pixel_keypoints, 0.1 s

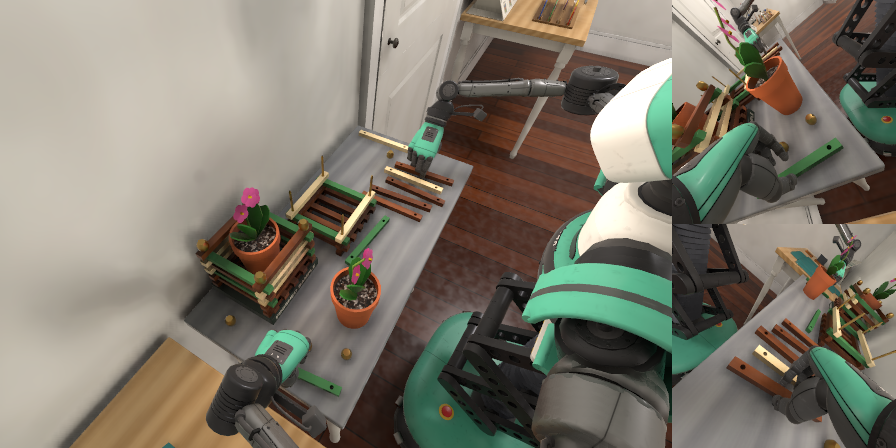R 256 -152 999, 0 61 79, -48 69 -54, 3, tips 15 33 124, 16 58 125, 6 44 68, -10 40 61, -21 40 55. L -72 270 642, 0 62 79, -39 73 -57, 11, tips 15 -29 124, 15 -65 125, 6 -43 74, -10 -40 66, -21 -39 60. Base. Camera 1514, 0 -61 -79

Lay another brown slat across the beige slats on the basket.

R596363484588412483586417488t502519494i503482493m500500497r500501497l500500498 L454681500456727498465699503t500500500i500499500m500499500r500500500l500500499 B500500500
